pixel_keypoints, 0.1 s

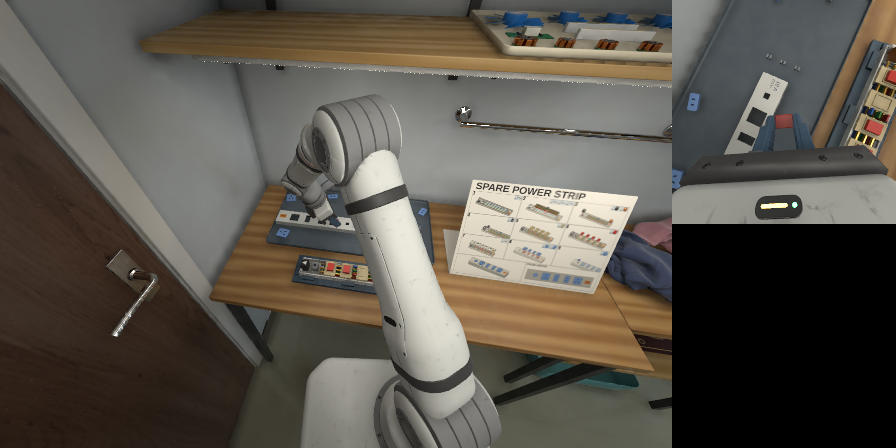R -3 -13 857, 44 47 77, 34 70 -63, 25. Base. Camera 726, 0 -67 -74

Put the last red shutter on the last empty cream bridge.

R488479462506508450508515466
